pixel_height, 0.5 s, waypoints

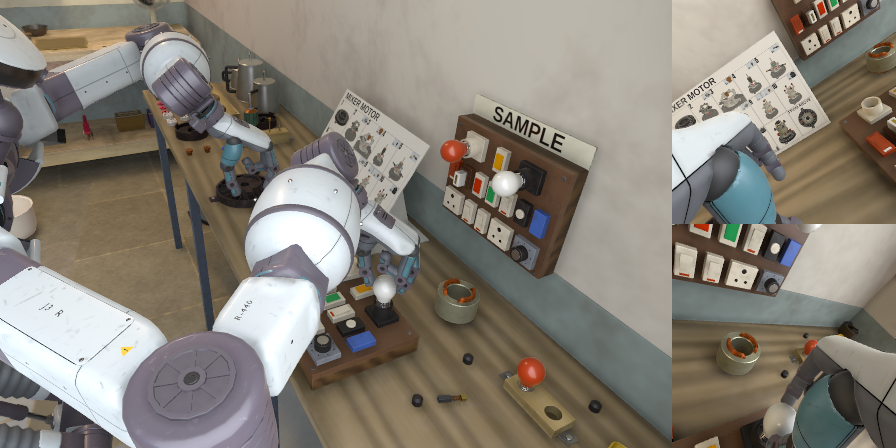R 111 561 685, 0 100 3, 94 1 -34, 21, tips 21 30 153, 22 86 155, 9 56 79. L -164 513 944, 0 100 0, -89 0 -45, 31, tips 21 -23 153, 21 -93 155, 9 -55 93. Camera 686, 2 54 84, 100 -4 0

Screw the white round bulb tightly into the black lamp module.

R385285115497596502485t503523494i503477494m500500500 L252185171500500500501t500501500i500500500m500500500
